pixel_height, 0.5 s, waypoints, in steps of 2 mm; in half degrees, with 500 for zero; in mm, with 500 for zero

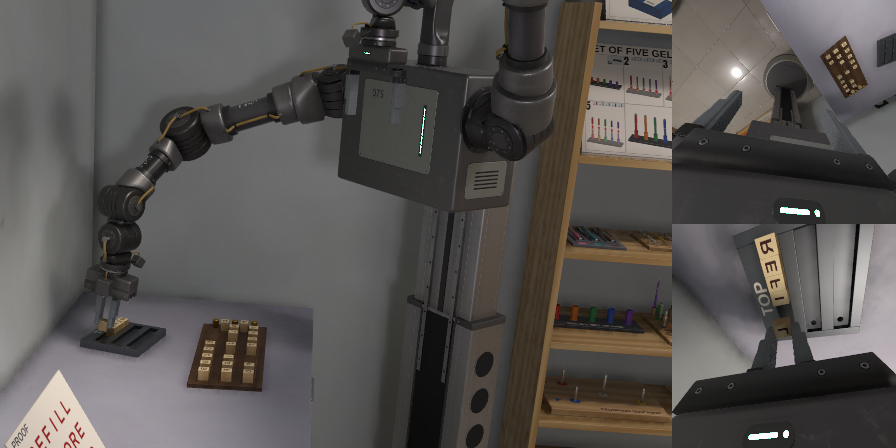R -475 751 1923, -15 99 3, 96 16 -24, 21. L 82 184 1609, 0 100 0, -64 0 77, 110. Camera 1562, 2 24 97, 100 -8 0

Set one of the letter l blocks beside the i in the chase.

R107326396501500499479 L371112689500500500500
